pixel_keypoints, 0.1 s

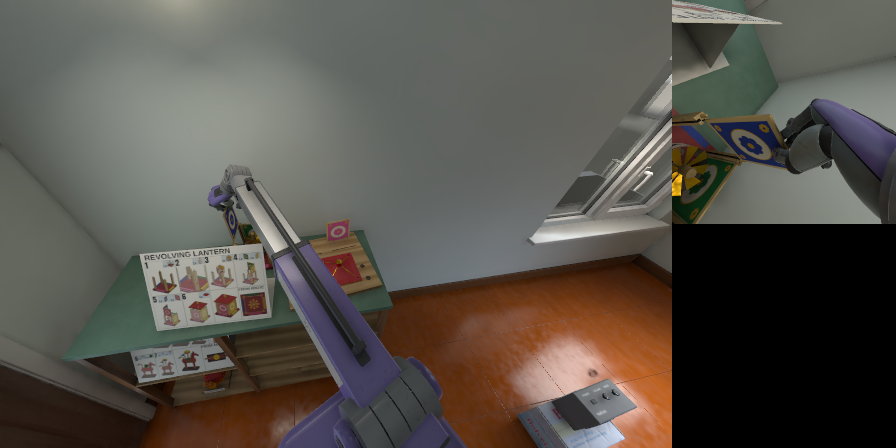R -446 -64 922, -8 33 94, -98 16 -13, 0, tips 16 39 122, 24 55 121, 7 54 123, -8 29 71, -17 31 63. Base. Camera 860, 0 -76 -65

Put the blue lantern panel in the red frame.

R379459509392478507390479509t501507497i499498500m499496498r500500499l500501501
